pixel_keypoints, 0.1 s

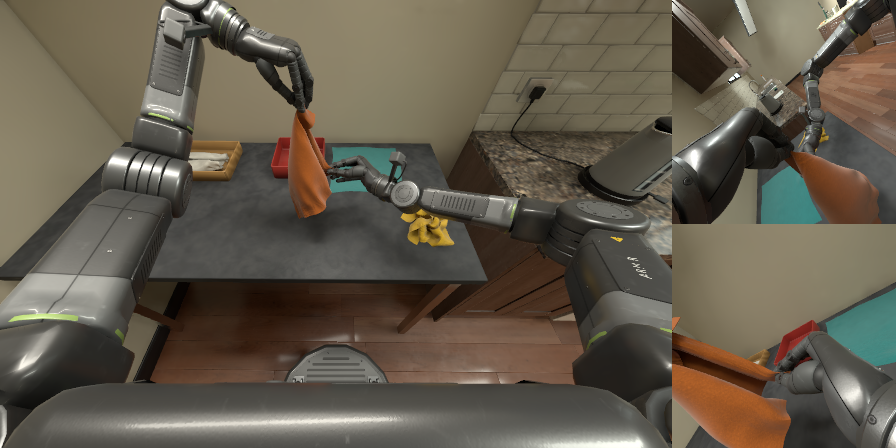R -11 -151 625, -98 2 21, 11 -79 60, 0, tips 14 42 125, 22 48 125, 8 50 126, -13 47 122, -28 49 109. L -73 -240 451, 37 61 70, -91 10 40, 0, tips 12 -45 124, 22 -49 125, 2 -52 126, -13 -47 121, -28 -48 109. Base. Head 0 53. Camera 593, 0 -60 -80

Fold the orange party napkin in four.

R538414500495424496495414504t506536481i497481490m497489494r500500500l501500501 L428214499t508467482i497520490m502512493r500500500l500500500 B500500500
